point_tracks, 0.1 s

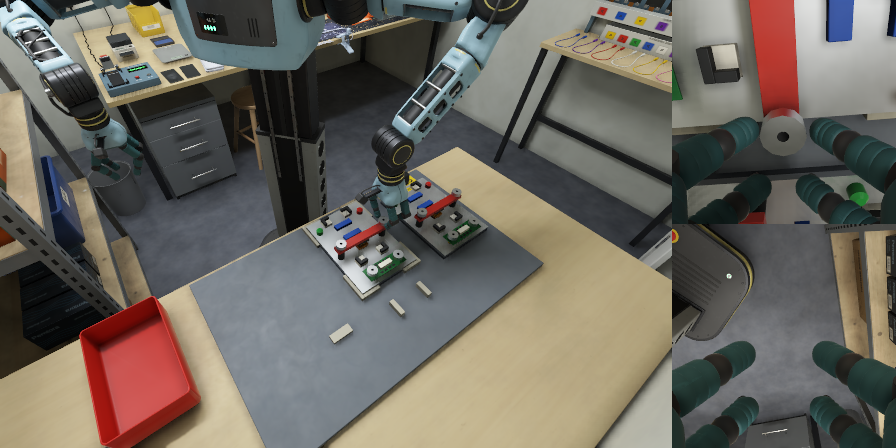R -521 -139 830, -3 60 80, -93 28 -24, 31, tips 19 -23 131, 19 24 131, -19 24 131, -19 -23 131. L 134 -20 856, 8 63 77, -49 -65 58, 27, tips 18 22 131, 19 -22 131, -19 -15 129, -19 15 129. Base. Camera 716, -1 -66 -75
0: (98.5, 126.9, 0.734)
1: (135.6, 164.6, 0.836)
2: (113.5, 169.5, 0.824)
3: (0.019, -0.023, 0.131)
4: (0.019, 0.024, 0.131)
5: (-0.019, 0.024, 0.131)
6: (-0.019, -0.023, 0.131)
10: (389.6, 181.0, 0.763)
11: (382.3, 209.4, 0.870)
12: (393.1, 221.2, 0.842)
13: (0.018, 0.022, 0.131)
14: (0.019, -0.022, 0.131)
15: (-0.019, -0.015, 0.129)
16: (-0.019, 0.015, 0.129)
base: (0.000, 0.000, 0.000)

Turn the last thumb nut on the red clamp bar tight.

0: (98.5, 126.8, 0.734)
1: (135.7, 164.5, 0.836)
2: (113.5, 169.5, 0.824)
3: (0.019, -0.024, 0.131)
4: (0.019, 0.023, 0.131)
5: (-0.019, 0.023, 0.131)
10: (388.0, 179.7, 0.765)
11: (375.2, 210.0, 0.868)
12: (393.2, 215.2, 0.855)
14: (0.019, -0.021, 0.130)
15: (-0.019, -0.021, 0.131)
16: (-0.019, 0.022, 0.131)
